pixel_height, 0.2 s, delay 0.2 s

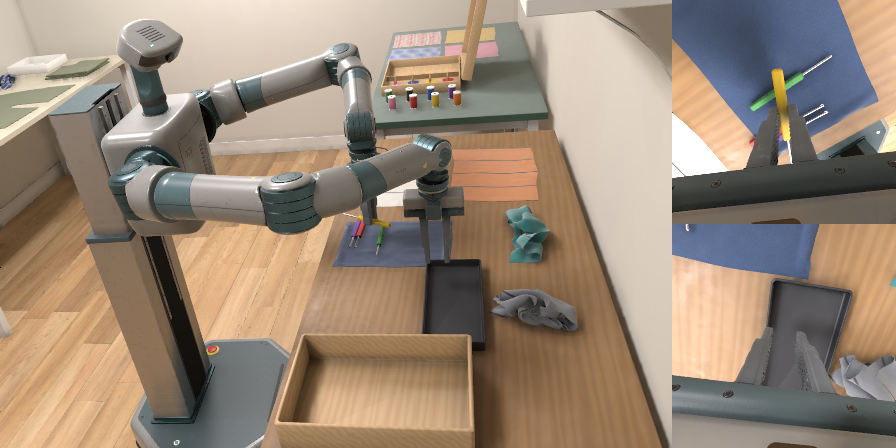R 127 811 1206, 0 100 0, 99 0 -16, 32. L -17 833 1453, -1 100 0, -58 0 -82, 13. Base. Camera 895, -7 50 86, 99 13 0

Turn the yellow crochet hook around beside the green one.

R436255084500500500500 L377218062500419500495 B500500500
